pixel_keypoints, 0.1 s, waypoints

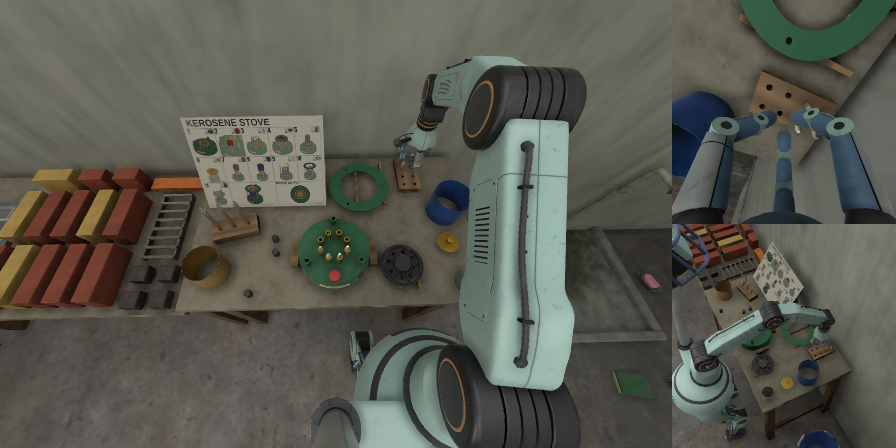R 261 -217 830, -1 48 88, 9 -88 48, 21, tips 0 -18 146, 16 9 146, -16 9 146. Base. Head 0 62. Camera 747, 0 -46 -89

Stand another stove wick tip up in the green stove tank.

R589358538578407530577392535t500500500i501500500m499500500 B500500500 E496495
